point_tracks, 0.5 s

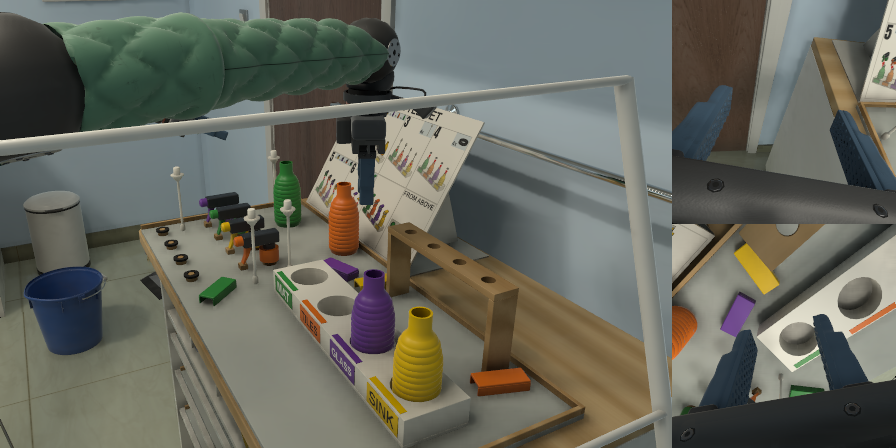R 45 -51 932, 0 93 37, 1 37 -93, 46. L -279 -227 1473, 89 29 36, 24 37 -90, 78. Base. Camera 498, 0 -93 -38
0: (366.3, 111.9, 0.887)
1: (363.5, 183.1, 0.962)
2: (365.7, 196.9, 0.901)
10: (171.3, 111.8, 1.430)
11: (221.4, 134.1, 1.429)
12: (218.6, 124.9, 1.517)
base: (0.000, 0.000, 0.000)

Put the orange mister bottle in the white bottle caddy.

0: (348.7, 93.0, 1.000)
1: (347.4, 157.8, 1.076)
2: (348.5, 168.7, 1.015)
10: (171.4, 111.8, 1.431)
11: (221.5, 134.1, 1.429)
12: (218.7, 125.0, 1.517)
